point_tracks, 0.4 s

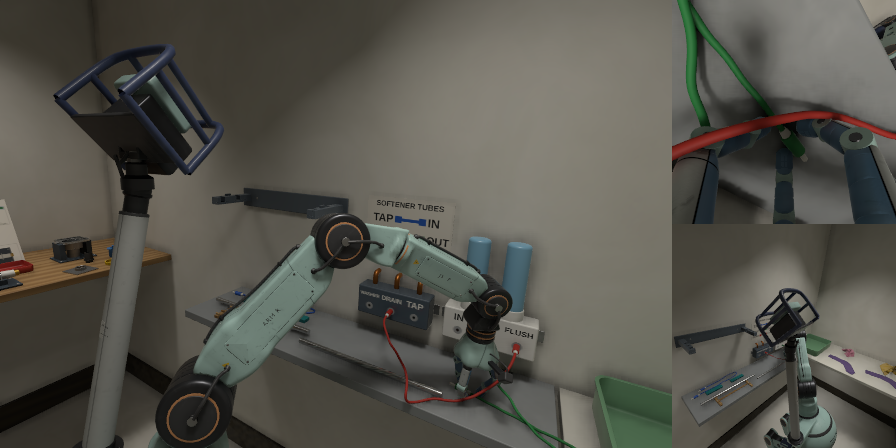R 316 391 783, -3 94 33, -97 -11 23, 30, tips 0 -23 147, 20 11 146, -20 12 147. Base. Camera 542, 4 -98 -19
0: (476.4, 345.9, 0.744)
1: (479.3, 389.9, 0.777)
2: (456.9, 385.2, 0.789)
3: (0.000, -0.023, 0.147)
4: (0.020, 0.011, 0.146)
5: (-0.020, 0.012, 0.147)
base: (0.000, 0.000, 0.000)

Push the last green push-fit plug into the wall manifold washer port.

0: (476.3, 347.0, 0.744)
1: (478.0, 390.6, 0.778)
2: (457.9, 386.4, 0.789)
3: (0.000, -0.018, 0.147)
4: (0.016, 0.009, 0.146)
5: (-0.016, 0.009, 0.147)
